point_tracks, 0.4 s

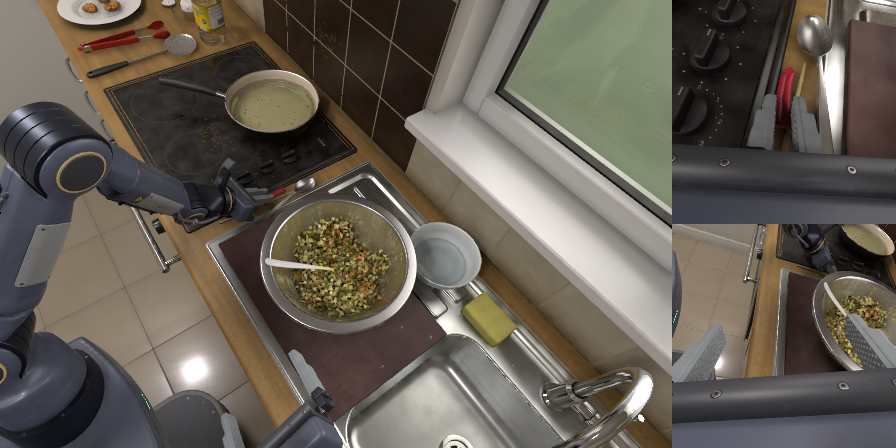R -95 222 517, -45 -42 79, 73 -68 6, 110. L -174 -70 965, 56 -13 82, 67 65 -36, 14. Camera 798, 7 -54 -84
0: (296.7, 474.9, 0.423)
1: (226.2, 425.5, 0.514)
2: (299.4, 356.7, 0.521)
10: (225.9, 198.4, 0.867)
11: (268.5, 199.1, 0.959)
12: (260.3, 190.6, 0.971)

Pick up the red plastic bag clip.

0: (296.6, 475.0, 0.423)
1: (226.2, 425.5, 0.514)
2: (299.3, 356.6, 0.521)
10: (223.3, 195.8, 0.854)
11: (266.5, 196.2, 0.946)
12: (259.5, 188.8, 0.956)
